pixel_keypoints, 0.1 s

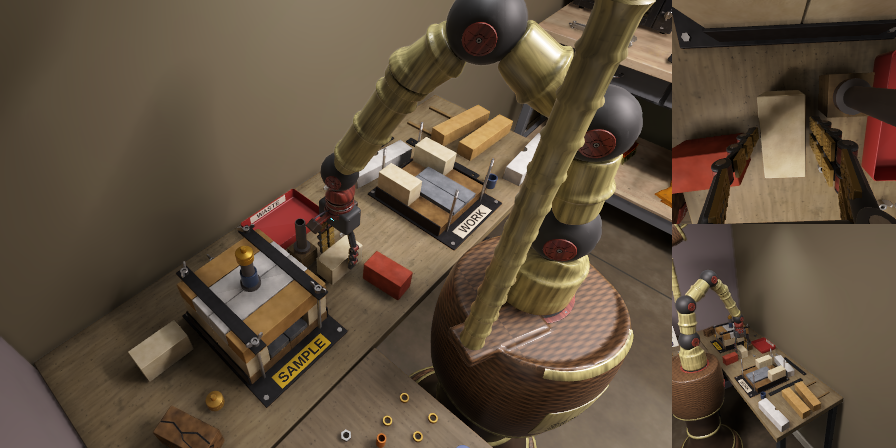R 8 75 1180, 0 67 74, -72 -52 46, 73. Base. Camera 981, 0 -67 -74

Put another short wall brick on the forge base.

R503497504516559504489529503 B500500500
